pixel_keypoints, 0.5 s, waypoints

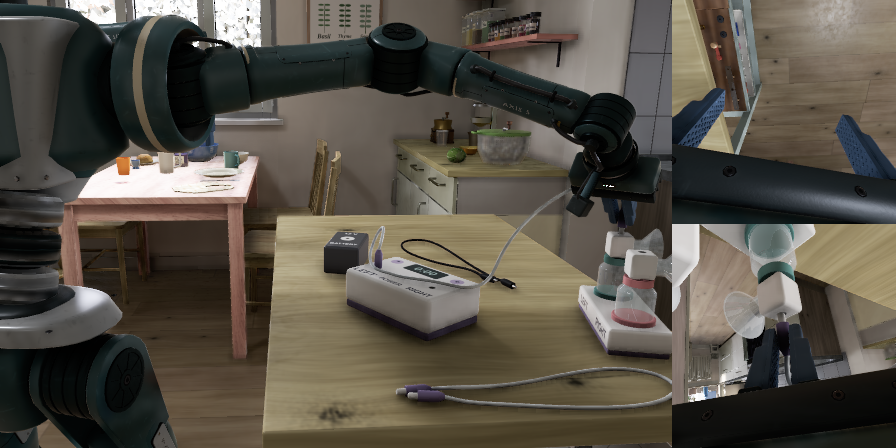R 441 -13 906, 45 56 69, -77 -15 62, 12. L -315 -174 1204, -1 97 24, -98 -6 19, 110. Base. Camera 374, 1 -97 -24

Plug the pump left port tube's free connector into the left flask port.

R773422505790496508776493500 L343282500
